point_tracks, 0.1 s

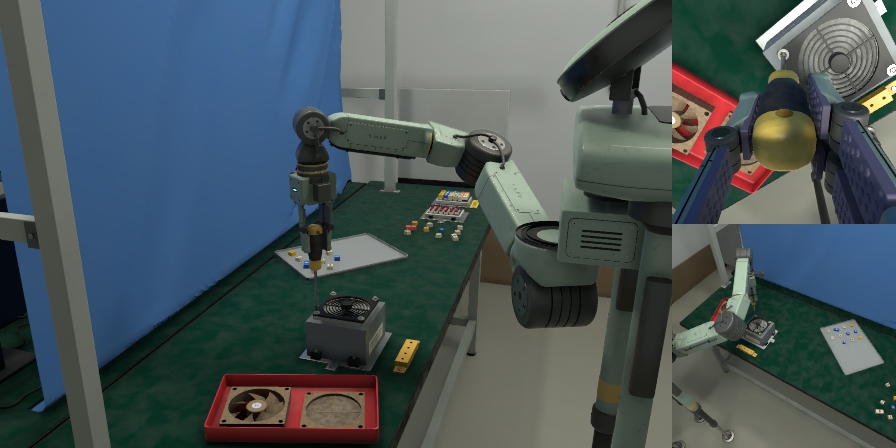R -45 38 1308, 2 95 32, 85 -18 49, 30. Base. Camera 712, -2 -95 -31
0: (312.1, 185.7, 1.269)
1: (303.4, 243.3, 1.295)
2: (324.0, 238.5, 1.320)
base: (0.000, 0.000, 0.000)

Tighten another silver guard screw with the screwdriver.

0: (312.3, 185.8, 1.270)
1: (305.4, 242.8, 1.298)
2: (322.3, 239.1, 1.318)
